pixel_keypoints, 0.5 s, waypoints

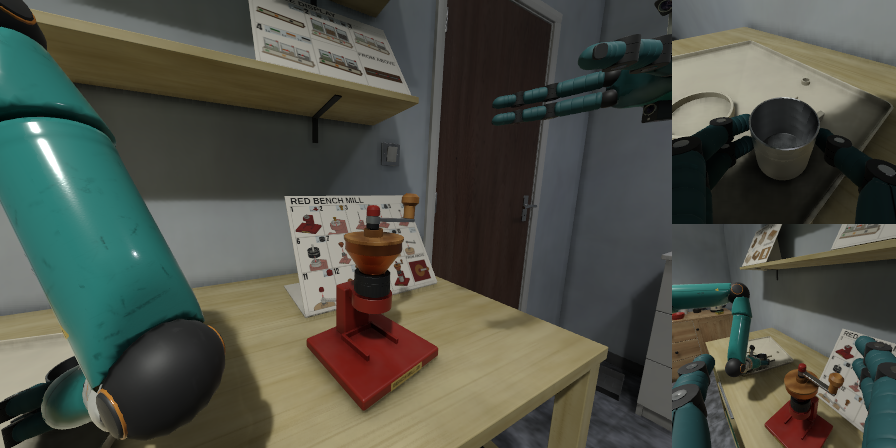R 228 -149 250, -98 5 21, 19 -19 96, 126, tips 0 -75 146, 12 74 147, -12 74 147. L -309 193 279, -80 36 48, 48 -10 87, 55, tips 0 36 146, 12 -36 147, -12 -35 147. Base. Camera 272, 0 -99 -14

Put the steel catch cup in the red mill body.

R839272501 L290697482290686468223732522t500487498i500510499m500509499
